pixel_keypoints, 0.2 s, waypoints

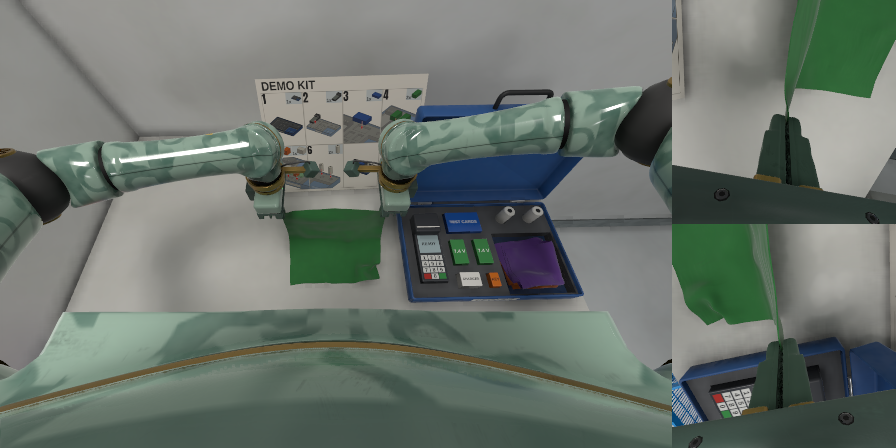R 113 -31 613, 0 45 89, -2 -89 45, 2. L -129 -26 610, 0 45 89, 2 89 -45, 1. Base. Head 0 63. Camera 670, 0 -45 -89

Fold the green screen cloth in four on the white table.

R558440503548487508547479502 L432442504443490508444482502 B500500500
